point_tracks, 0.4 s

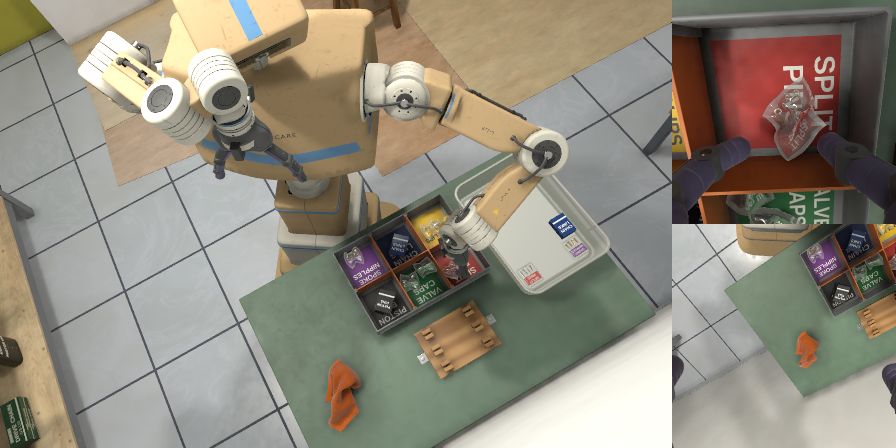R -132 -87 947, 12 45 88, 99 5 -16, 126, tips 0 -74 146, 0 74 147. L 304 100 1420, 14 37 92, 46 79 -39, 43, tips 0 30 146, 0 -30 147. Base. Camera 1440, -13 -37 -92
0: (240.2, 131.8, 0.841)
1: (219.2, 171.9, 0.958)
2: (300.0, 174.8, 0.935)
3: (0.000, -0.074, 0.146)
4: (0.000, 0.074, 0.147)
10: (454.3, 245.7, 1.310)
11: (458.0, 271.2, 1.408)
12: (444.8, 251.3, 1.432)
13: (0.000, 0.030, 0.146)
14: (0.000, -0.030, 0.147)
base: (0.000, 0.000, 0.000)

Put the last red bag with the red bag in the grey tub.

0: (239.9, 131.8, 0.841)
1: (219.0, 171.9, 0.958)
2: (299.8, 174.7, 0.935)
10: (462.3, 240.0, 1.269)
11: (468.3, 269.9, 1.362)
12: (448.3, 243.3, 1.395)
13: (0.000, 0.041, 0.146)
14: (0.000, -0.041, 0.147)
